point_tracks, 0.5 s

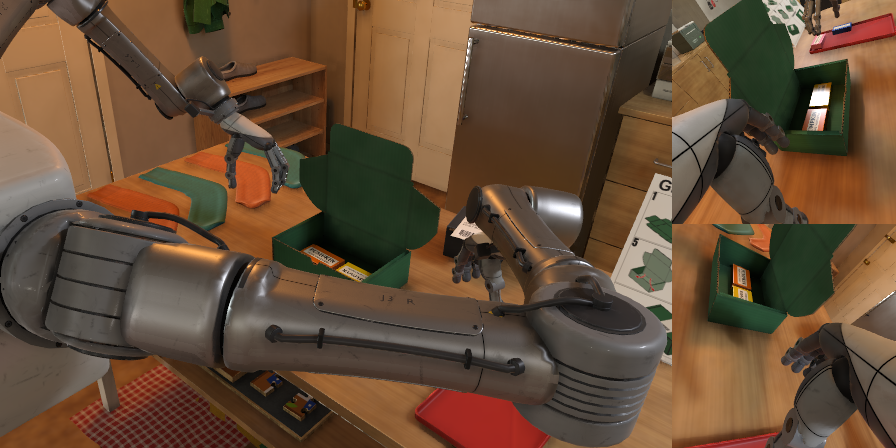R 232 116 977, -2 86 51, -26 -49 83, 96, tips 9 -5 134, 25 107 136, 7 107 136, -11 108 132. L -172 -84 1239, -4 94 34, -100 -7 7, 75, tips 11 -5 134, 25 -96 136, 6 -97 135, -12 -98 132. Base. Camera 700, 3 -86 -50
0: (486.7, 231.3, 0.917)
1: (492.6, 315.4, 0.929)
2: (460.5, 273.6, 1.026)
3: (0.009, -0.005, 0.134)
4: (0.025, 0.107, 0.136)
5: (0.007, 0.107, 0.136)
6: (-0.011, 0.108, 0.132)
10: (252.4, 126.0, 1.198)
11: (230.5, 181.6, 1.243)
12: (275.4, 184.4, 1.236)
13: (0.011, -0.005, 0.134)
14: (0.025, -0.096, 0.136)
15: (0.006, -0.097, 0.135)
16: (-0.012, -0.098, 0.132)
base: (0.000, 0.000, 0.000)

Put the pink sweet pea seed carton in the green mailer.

0: (567.6, 253.1, 0.888)
1: (583.2, 335.6, 0.909)
2: (521.6, 297.5, 0.989)
10: (252.5, 126.0, 1.198)
11: (230.5, 181.6, 1.243)
12: (275.4, 184.4, 1.236)
15: (0.006, -0.096, 0.135)
